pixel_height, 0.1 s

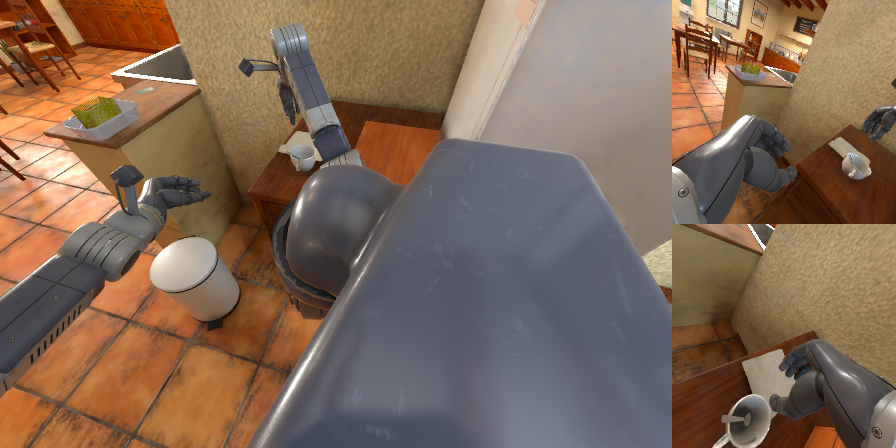R -136 365 733, 4 100 2, -29 -1 96, 37, tips 15 22 125, 21 76 126, 4 72 126, -13 73 122, -28 73 109. L -303 375 415, 50 50 70, 79 7 -61, 22, tips 15 -28 125, 21 -66 125, 4 -65 125, -12 -66 122, -27 -68 109. Camera 528, 0 76 64, 100 0 0

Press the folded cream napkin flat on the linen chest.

R285116151497507497494t500503500i500494500m500497500r500497500l500500500 L198189153500500500499t500499500i500501499m500501500r500500500l500500500
